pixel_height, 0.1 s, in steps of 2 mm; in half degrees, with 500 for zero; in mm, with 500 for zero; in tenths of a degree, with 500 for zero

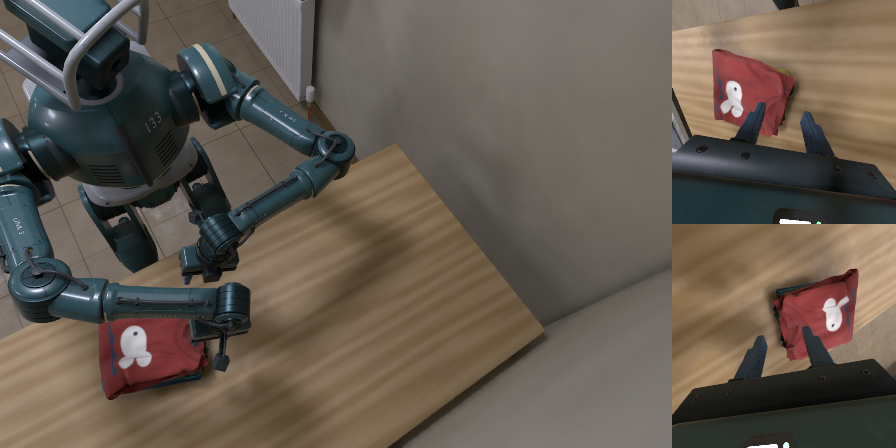R -186 996 203, -33 94 -10, -90 -34 -26, 50. L -221 992 336, -33 94 -9, 90 34 27, 50. Base. Camera 2010, 7 90 43, 100 -8 0

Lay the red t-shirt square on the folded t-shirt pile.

R205336515502501495500 L196272517501500495500
